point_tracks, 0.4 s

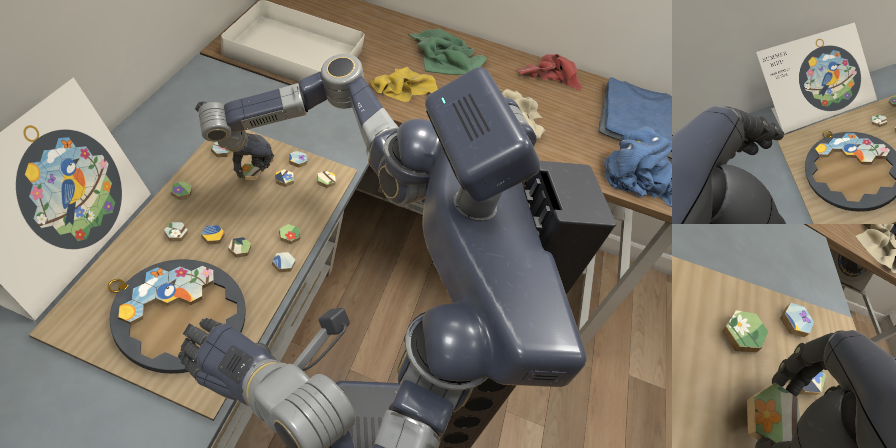R -219 -143 1547, -13 67 73, 77 -40 50, 44, tips 15 15 124, 24 75 126, 6 74 126, -9 40 59, -21 39 54. L -134 173 826, -10 21 97, 86 51 -2, 96, tips 15 12 123, 21 -106 124, 4 -106 125, -13 -107 122, -28 -104 102. Base. Camera 1122, 13 -67 -73
0: (251.5, 131.3, 1.459)
1: (239.5, 171.9, 1.530)
2: (260.3, 163.2, 1.563)
3: (0.015, 0.015, 0.124)
4: (0.024, 0.075, 0.126)
5: (0.006, 0.074, 0.126)
6: (-0.009, 0.040, 0.059)
7: (-0.021, 0.039, 0.054)
10: (231.5, 347.7, 0.709)
11: (273.5, 370.2, 0.825)
12: (201.6, 326.8, 0.827)
13: (0.015, 0.012, 0.123)
14: (0.021, -0.106, 0.124)
15: (0.004, -0.106, 0.125)
16: (-0.013, -0.107, 0.122)
17: (-0.028, -0.104, 0.102)
base: (0.000, 0.000, 0.000)

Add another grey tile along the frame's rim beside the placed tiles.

0: (247.1, 139.4, 1.413)
1: (241.1, 182.4, 1.484)
2: (250.6, 170.7, 1.517)
3: (0.015, 0.023, 0.123)
4: (0.023, 0.072, 0.125)
5: (0.006, 0.070, 0.125)
6: (-0.010, 0.040, 0.059)
7: (-0.021, 0.040, 0.053)
10: (231.5, 347.9, 0.709)
11: (273.6, 370.4, 0.824)
12: (201.6, 327.0, 0.827)
